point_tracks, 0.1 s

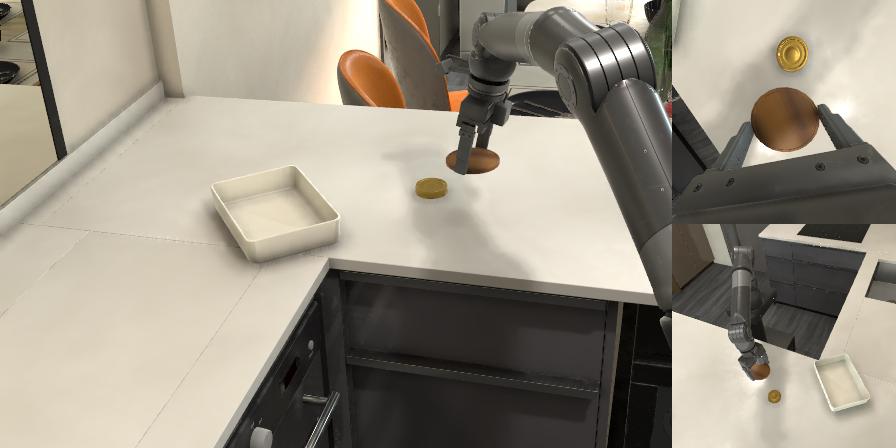R 237 -121 1690, -11 82 57, 46 -46 76, 92. Camera 850, -7 -87 -49
0: (484.7, 92.0, 1.622)
1: (459.3, 167.1, 1.648)
2: (482.2, 140.7, 1.732)

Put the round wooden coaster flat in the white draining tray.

0: (453.5, 95.4, 1.617)
1: (429.3, 169.2, 1.647)
2: (451.7, 145.0, 1.724)
